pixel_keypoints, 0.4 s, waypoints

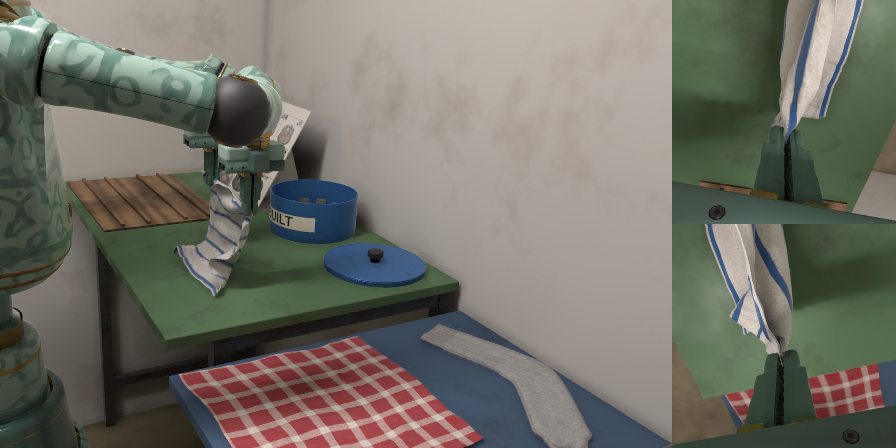R -158 -29 1217, -8 95 31, 87 -9 49, 3. L -257 -92 1380, -7 94 32, -86 10 -49, 3. Base. Camera 537, 7 -94 -32

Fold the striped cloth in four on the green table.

R439405529431498529440497527 L398371525393454526401454523
